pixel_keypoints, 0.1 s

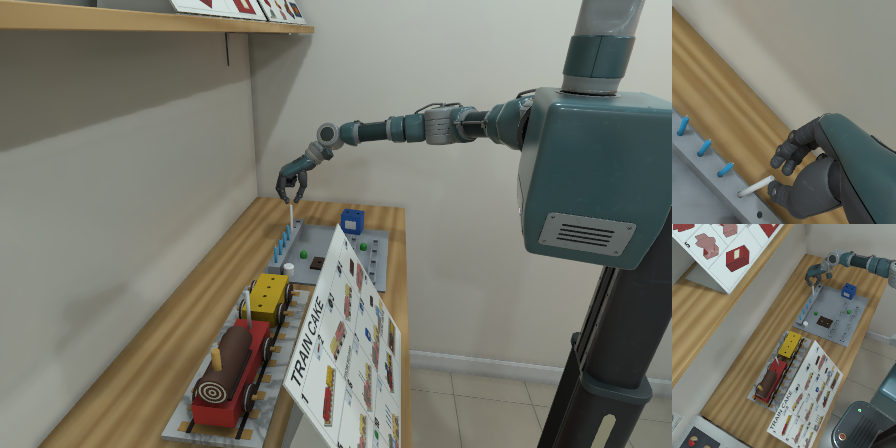R -135 -77 1231, -10 91 41, -99 -4 -15, 12, tips 15 33 124, 24 60 126, 6 60 125, -10 40 66, -21 39 59. Base. Camera 615, 3 -90 -43

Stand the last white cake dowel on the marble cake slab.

R457404499461461500449461499t500500500i500500500m500500500l499500499 B500500500
